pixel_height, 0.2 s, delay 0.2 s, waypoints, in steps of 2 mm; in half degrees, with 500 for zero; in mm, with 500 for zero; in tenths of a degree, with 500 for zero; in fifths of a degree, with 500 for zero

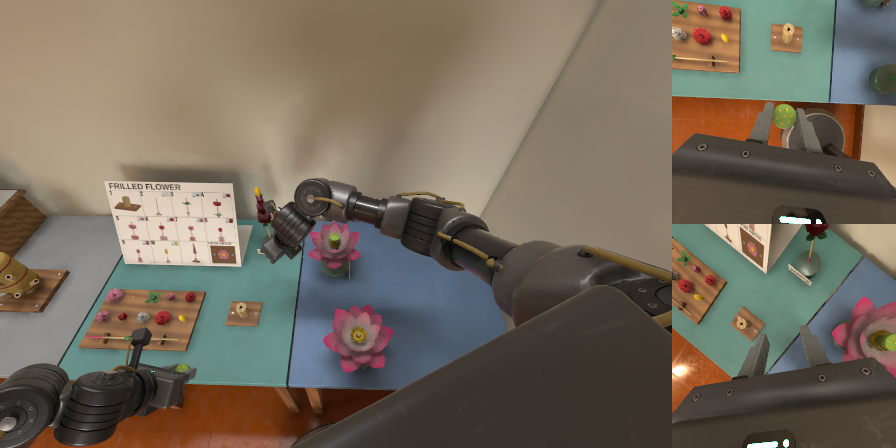R -156 671 462, -32 91 28, 65 0 76, 44. L -323 678 163, 9 90 43, 98 -1 -19, 29. Base. Head -24 50. Camera 1637, 0 77 64, 100 0 0

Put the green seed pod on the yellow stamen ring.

R278251483500499500500 L182370479500499500471 B500500381 E503504
